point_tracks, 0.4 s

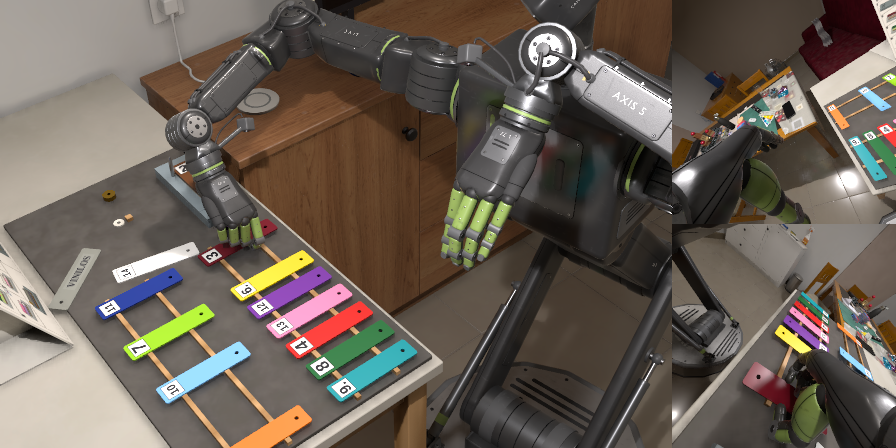R -163 32 1651, 6 74 67, 61 50 -61, 18, tips 17 23 107, 17 69 108, 6 44 68, -10 41 61, -21 40 55. L 176 2 1135, 6 75 65, 67 -52 53, 96, tips 15 12 123, 21 -106 124, 4 -106 125, -13 -107 122, -28 -104 102. Base. Camera 1945, -6 -75 -65
0: (234.4, 188.9, 1.571)
1: (237.3, 235.4, 1.663)
2: (249.1, 246.4, 1.639)
3: (0.017, 0.023, 0.107)
4: (0.017, 0.069, 0.108)
5: (0.006, 0.044, 0.068)
6: (-0.010, 0.041, 0.061)
7: (-0.021, 0.040, 0.055)
10: (483.5, 145.5, 1.057)
11: (506.4, 201.1, 1.166)
12: (450.5, 250.2, 1.104)
13: (0.015, 0.012, 0.123)
14: (0.021, -0.106, 0.124)
15: (0.004, -0.106, 0.125)
16: (-0.013, -0.107, 0.122)
17: (-0.028, -0.104, 0.102)
base: (0.000, 0.000, 0.000)

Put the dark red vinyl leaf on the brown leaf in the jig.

0: (232.5, 178.1, 1.559)
1: (237.3, 227.8, 1.645)
2: (244.3, 234.7, 1.631)
3: (0.018, 0.027, 0.105)
4: (0.018, 0.065, 0.106)
6: (-0.010, 0.041, 0.060)
7: (-0.020, 0.040, 0.055)
10: (483.3, 145.7, 1.056)
11: (506.1, 201.2, 1.166)
12: (450.2, 250.4, 1.104)
